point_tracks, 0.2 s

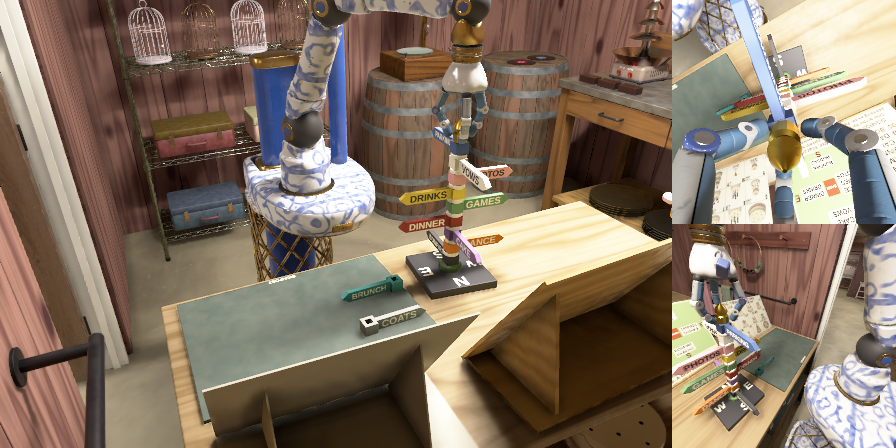R 265 -195 1094, 4 88 48, 83 24 -50, 38, tips 0 -27 146, 24 14 146, -23 13 147. Base. Camera 731, -4 -88 -48
0: (464.1, 74.1, 1.036)
1: (446.8, 129.5, 1.108)
2: (472.7, 133.4, 1.079)
3: (0.000, -0.027, 0.146)
4: (0.024, 0.014, 0.146)
5: (-0.023, 0.013, 0.147)
base: (0.000, 0.000, 0.000)

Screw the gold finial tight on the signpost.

0: (464.2, 74.1, 1.037)
1: (446.1, 129.9, 1.106)
2: (473.5, 132.9, 1.082)
4: (0.023, 0.013, 0.146)
5: (-0.024, 0.013, 0.147)
